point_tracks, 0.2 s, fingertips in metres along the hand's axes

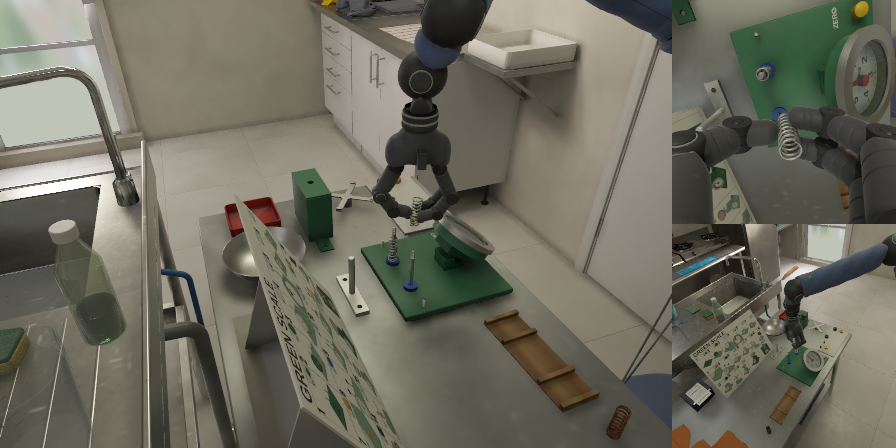R 145 -15 907, 4 83 56, 100 -4 -1, 6, tips 0 -16 158, 15 13 160, -15 13 160. Base. Camera 650, -3 -83 -55
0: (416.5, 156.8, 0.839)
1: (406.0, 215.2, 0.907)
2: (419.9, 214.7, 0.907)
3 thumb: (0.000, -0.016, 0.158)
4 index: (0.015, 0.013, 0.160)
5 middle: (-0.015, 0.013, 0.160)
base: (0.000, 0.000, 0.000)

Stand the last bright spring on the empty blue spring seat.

0: (416.8, 167.0, 0.815)
1: (407.2, 226.2, 0.882)
2: (418.4, 226.3, 0.881)
3 thumb: (0.000, -0.012, 0.157)
4 index: (0.015, 0.009, 0.159)
5 middle: (-0.015, 0.009, 0.158)
